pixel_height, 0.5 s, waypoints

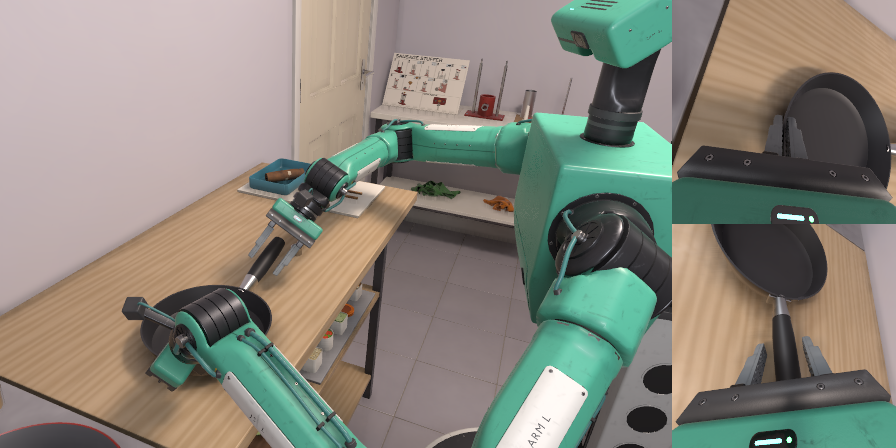R -119 530 881, -56 71 -42, -82 -54 18, 50. L -239 558 608, -49 74 46, 36 -30 88, 6. Base. Camera 588, 2 45 89, 100 -5 0

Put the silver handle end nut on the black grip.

R280235095519494480500 L167361030500500499494 B500500500
